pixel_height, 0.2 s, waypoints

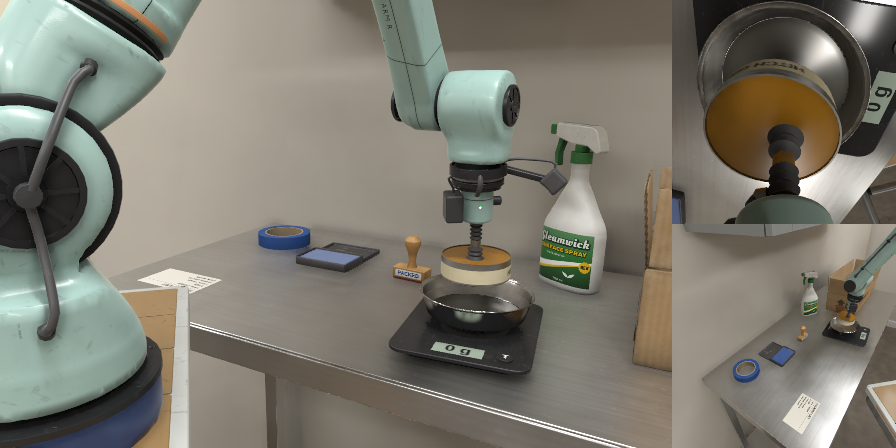R 183 214 691, 5 99 9, -4 9 -100, 0. Camera 321, 0 24 97, 100 0 0

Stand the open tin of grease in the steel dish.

R475265098500500500500
